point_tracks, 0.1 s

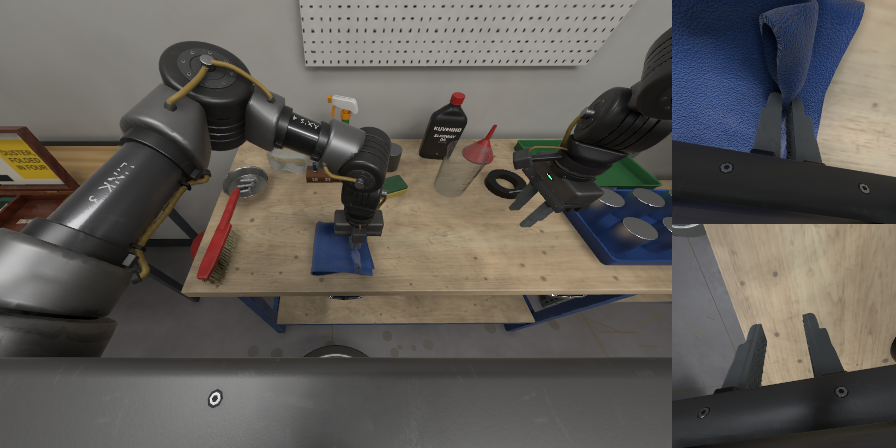R 399 -22 480, 0 58 81, -5 -81 58, 35. L 52 53 608, 0 58 81, 100 0 -1, 7. Base. Head 0 54. Camera 1460, 0 -58 -81
0: (568.9, 169.2, 0.382)
1: (528.6, 223.1, 0.464)
2: (514.9, 202.9, 0.496)
10: (357.7, 215.9, 0.510)
11: (359.1, 242.7, 0.608)
12: (349.3, 242.7, 0.608)
base: (0.000, 0.000, 0.000)
head: (-0.001, 0.951)

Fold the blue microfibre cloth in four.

0: (568.8, 169.2, 0.382)
1: (528.7, 223.2, 0.464)
2: (514.8, 202.8, 0.496)
10: (357.5, 215.9, 0.510)
11: (362.4, 242.7, 0.608)
12: (345.6, 242.6, 0.608)
head: (0.002, 0.951)
